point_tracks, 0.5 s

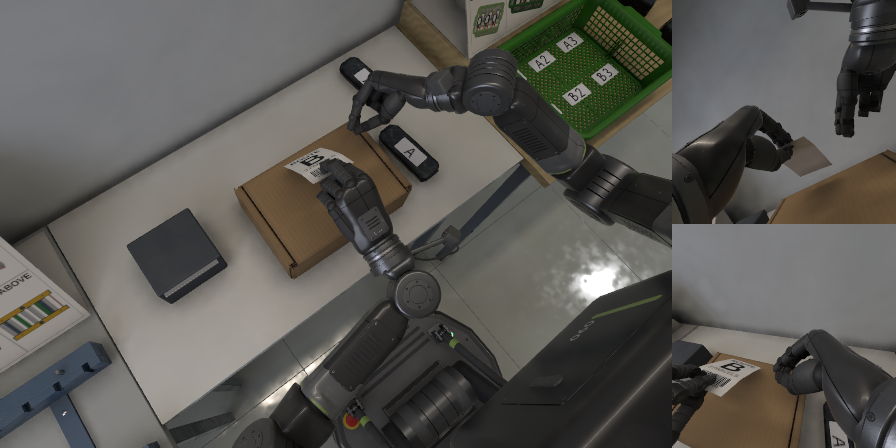R 36 -167 757, -59 58 56, -57 -79 22, 0, tips 15 41 124, 24 50 125, 6 50 125, -10 41 60, -22 40 55. L -6 -82 696, -55 -55 63, 21 64 74, 0, tips 15 -41 123, 23 -51 126, 6 -53 125, -10 -42 56, -22 -41 51. Base. Camera 812, 5 -34 -94
0: (404.3, 69.3, 0.690)
1: (359.7, 128.5, 0.755)
2: (352.8, 119.7, 0.760)
3: (0.015, 0.041, 0.124)
4: (0.024, 0.050, 0.125)
5: (0.006, 0.050, 0.125)
6: (-0.010, 0.041, 0.060)
7: (-0.022, 0.040, 0.055)
10: (378.3, 211.6, 0.621)
11: (332.3, 175.1, 0.703)
12: (329.6, 165.7, 0.689)
13: (0.015, -0.041, 0.123)
14: (0.023, -0.051, 0.126)
15: (0.006, -0.053, 0.125)
16: (-0.010, -0.042, 0.056)
17: (-0.022, -0.041, 0.051)
base: (0.000, 0.000, 0.000)

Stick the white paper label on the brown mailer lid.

0: (404.1, 69.4, 0.690)
1: (359.5, 128.6, 0.755)
2: (352.7, 119.9, 0.759)
3: (0.015, 0.044, 0.123)
4: (0.023, 0.048, 0.124)
5: (0.006, 0.048, 0.125)
7: (-0.021, 0.040, 0.054)
10: (381.6, 209.5, 0.622)
11: (335.5, 173.2, 0.705)
12: (332.8, 163.8, 0.690)
13: (0.016, -0.052, 0.119)
14: (0.021, -0.043, 0.122)
15: (0.006, -0.048, 0.122)
17: (-0.021, -0.041, 0.051)
